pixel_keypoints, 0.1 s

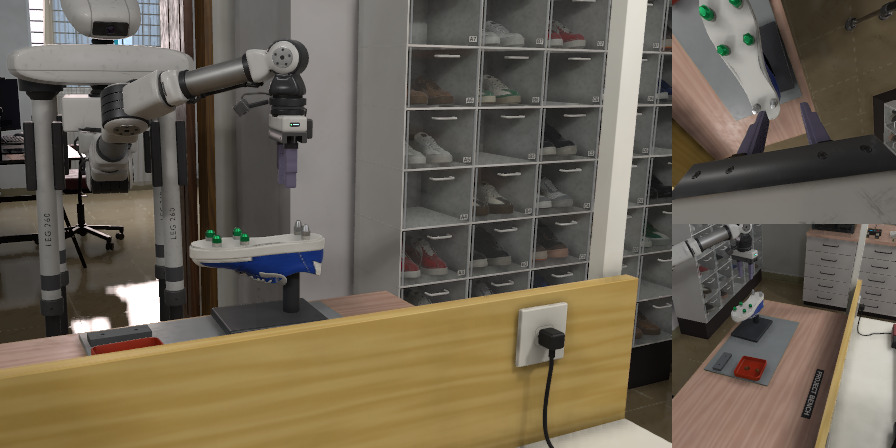R -92 -84 1407, -2 98 20, -30 -20 93, 45. Camera 479, 1 -98 -21

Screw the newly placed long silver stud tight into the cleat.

done
